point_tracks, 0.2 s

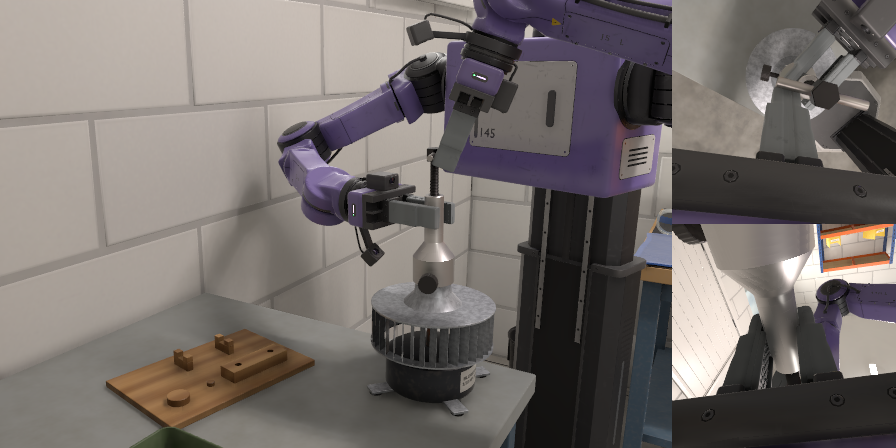R 135 -12 824, 71 15 -69, 70 -19 69, 24. L 138 -81 780, -32 90 31, 22 -24 94, 0. Camera 440, 0 -97 -24
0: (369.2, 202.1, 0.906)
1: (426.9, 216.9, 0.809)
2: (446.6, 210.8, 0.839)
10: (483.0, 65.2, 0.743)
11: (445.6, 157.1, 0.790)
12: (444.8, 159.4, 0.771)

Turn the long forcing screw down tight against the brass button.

0: (369.7, 201.8, 0.905)
1: (430.3, 216.6, 0.811)
2: (445.6, 212.1, 0.836)
10: (475.6, 64.7, 0.744)
11: (438.2, 156.4, 0.790)
12: (437.1, 158.6, 0.771)
